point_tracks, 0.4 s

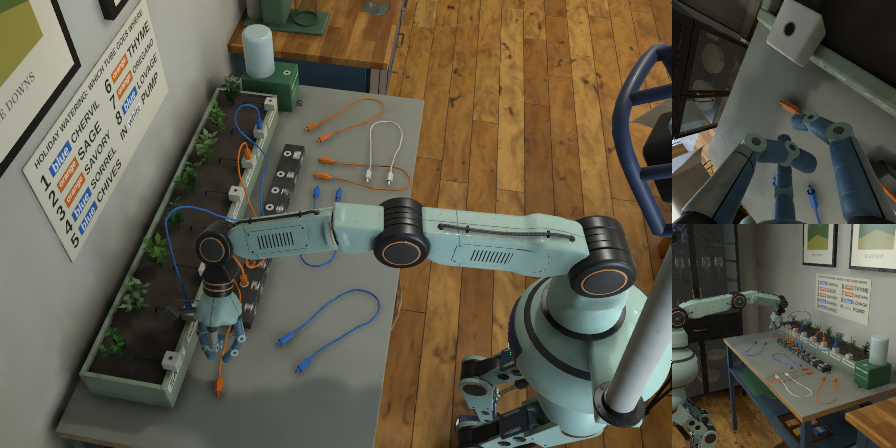R -243 273 1288, -7 94 33, 13 -32 94, 24, tips 0 26 109, 15 9 146, -15 9 147. Base. Camera 2072, 1 -64 -77
0: (217.0, 303.5, 1.248)
1: (213.0, 361.8, 1.267)
2: (219.7, 350.6, 1.309)
3: (0.000, 0.026, 0.109)
4: (0.015, 0.009, 0.146)
5: (-0.015, 0.009, 0.147)
base: (0.000, 0.000, 0.000)

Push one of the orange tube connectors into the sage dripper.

0: (217.1, 319.9, 1.264)
1: (212.8, 376.8, 1.285)
2: (219.6, 365.1, 1.326)
4: (0.015, 0.008, 0.146)
5: (-0.015, 0.009, 0.146)
